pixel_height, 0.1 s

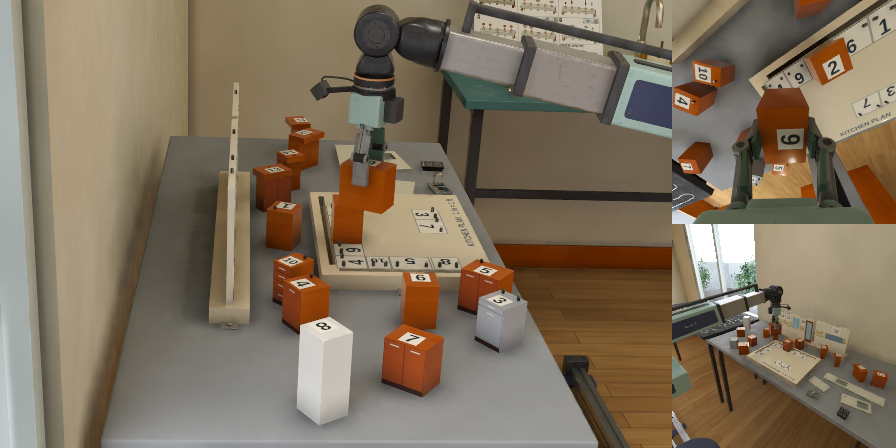R 80 562 1652, 0 100 0, 43 0 90, 49. Camera 717, 2 37 93, 100 -5 0

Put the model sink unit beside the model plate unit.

R363158165500525500490
